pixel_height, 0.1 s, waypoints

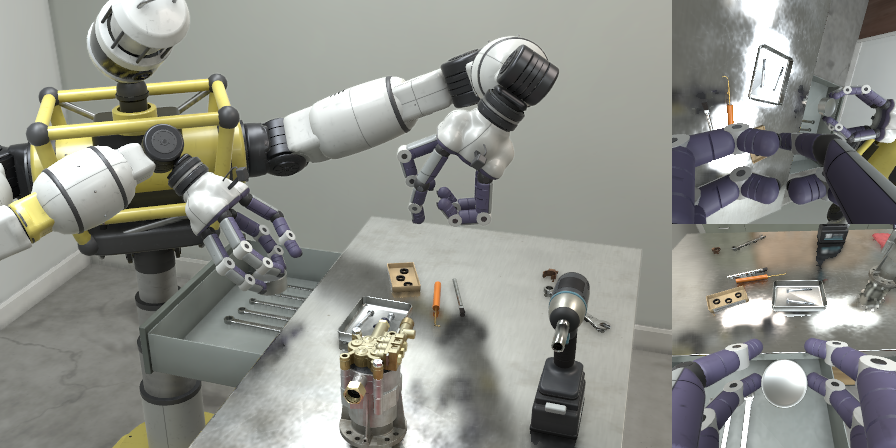R -148 816 1595, 68 69 -26, -36 0 -93, 61, tips 29 -43 235, 29 43 235, -29 47 235, -29 -47 235. L 149 690 1556, -56 83 5, -82 -56 9, 0, tips 0 0 235, 29 -18 173, -29 -18 173, -29 18 173. Camera 1045, -1 41 91, 100 3 0

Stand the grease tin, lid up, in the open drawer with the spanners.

R256273191501502503501t500500500i500500500m500479495r500520495 L420213355500500500500t500500500i500500500m500500500r500500500
